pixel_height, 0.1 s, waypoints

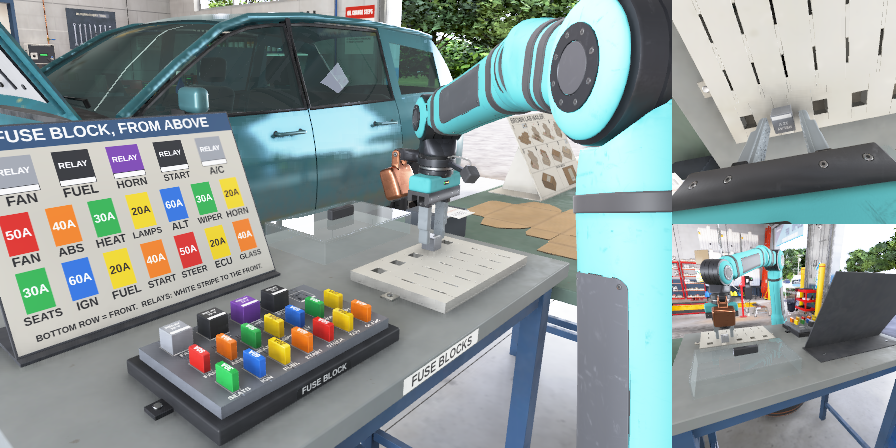R 190 308 978, 0 100 0, -68 0 -73, 42. Camera 354, 0 28 96, 100 -1 0

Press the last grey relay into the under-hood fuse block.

R430237040501499500500
